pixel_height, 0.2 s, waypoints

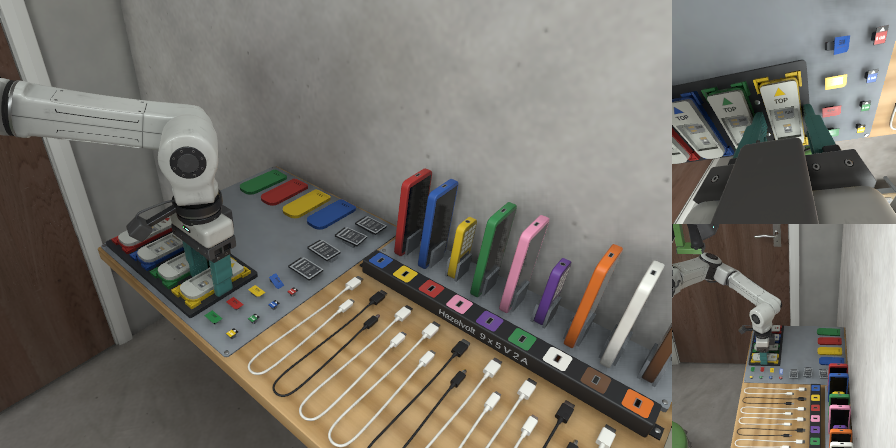R -191 524 590, 0 100 0, 74 0 -67, 54. Base. Camera 544, 1 58 82, 100 -2 0

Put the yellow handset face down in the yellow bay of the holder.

R209270034500500500500 B500500500
